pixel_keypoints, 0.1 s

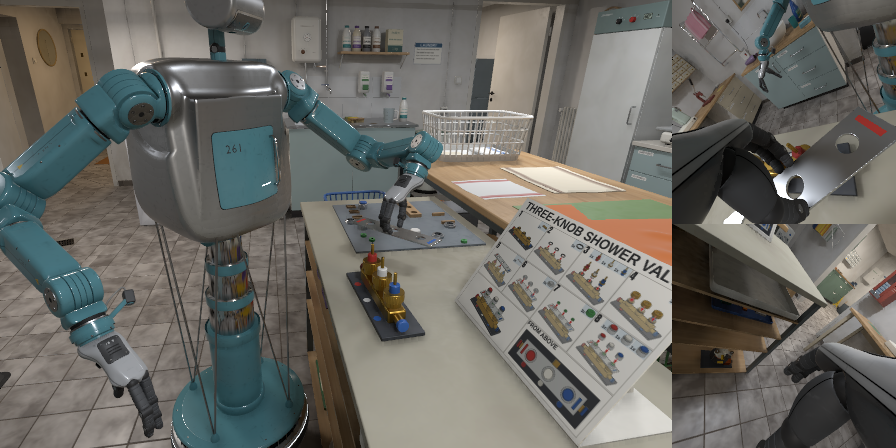R -341 312 683, -1 93 36, 80 22 -56, 96, tips 15 -12 123, 21 106 124, 4 106 125. L 153 4 1059, -2 93 36, 65 -26 71, 41, tips 14 -19 124, 23 -74 125, 6 -77 125. Base. Camera 1337, 1 -93 -36

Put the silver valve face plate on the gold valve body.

R288685500283748500319797500 L558439467561505461548511475t502485497i500506499m500508498 B500500500
